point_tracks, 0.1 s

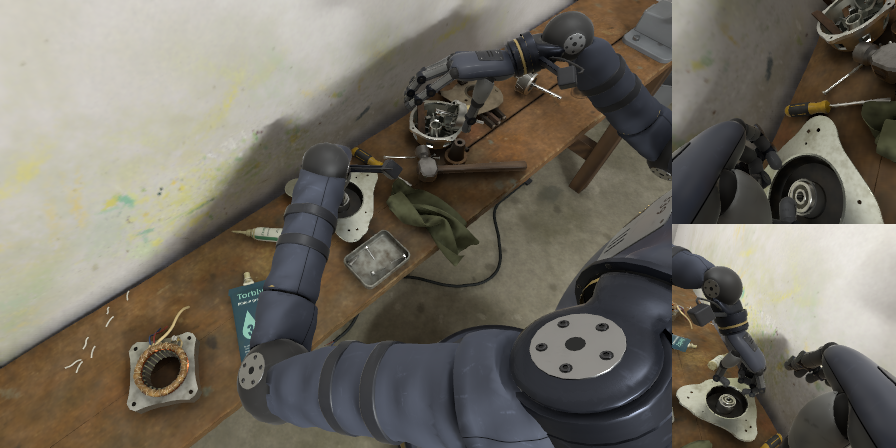R 181 -192 792, -44 62 65, -90 -31 -31, 96, tips 15 -12 123, 21 106 124, 4 106 125, -13 107 122, -28 104 102. L 9 -72 899, 3 52 85, -5 85 -52, 17, tips 16 -24 106, 17 -69 106, 6 -44 73, -10 -40 65, -21 -39 59. Base. Camera 783, -3 -53 -85
0: (483.7, 53.5, 0.714)
1: (466.0, 125.5, 0.810)
2: (410.8, 99.9, 0.774)
3: (0.015, -0.012, 0.123)
4: (0.021, 0.106, 0.124)
5: (0.004, 0.106, 0.125)
6: (-0.013, 0.107, 0.122)
7: (-0.028, 0.104, 0.102)
10: (338.6, 146.1, 0.797)
11: (339.4, 194.2, 0.890)
12: (340.2, 178.9, 0.909)
13: (0.016, -0.024, 0.106)
14: (0.017, -0.069, 0.106)
15: (0.006, -0.044, 0.073)
16: (-0.010, -0.040, 0.065)
17: (-0.021, -0.039, 0.059)
base: (0.000, 0.000, 0.000)

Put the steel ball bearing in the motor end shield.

0: (483.7, 53.4, 0.714)
1: (466.0, 125.5, 0.810)
2: (410.8, 99.9, 0.774)
10: (337.2, 149.8, 0.802)
11: (338.5, 198.3, 0.893)
12: (339.1, 181.0, 0.915)
13: (0.016, -0.021, 0.107)
14: (0.016, -0.073, 0.107)
15: (0.006, -0.044, 0.075)
16: (-0.010, -0.040, 0.066)
